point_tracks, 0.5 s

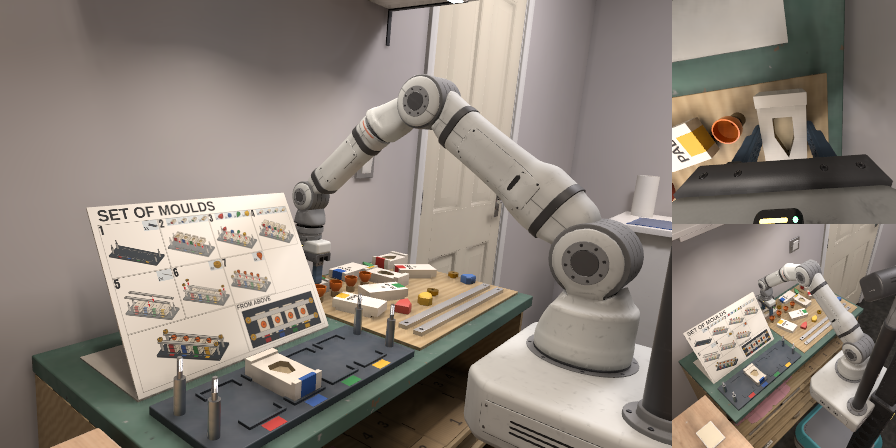R -74 152 1228, -7 98 18, -72 -17 67, 58. Base. Camera 1286, 6 -98 -18
0: (307.5, 237.2, 1.206)
1: (315.8, 289.0, 1.202)
2: (294.2, 280.9, 1.254)
base: (0.000, 0.000, 0.000)

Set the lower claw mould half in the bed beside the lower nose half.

0: (312.4, 215.9, 1.188)
1: (319.6, 268.1, 1.185)
2: (300.0, 261.3, 1.235)
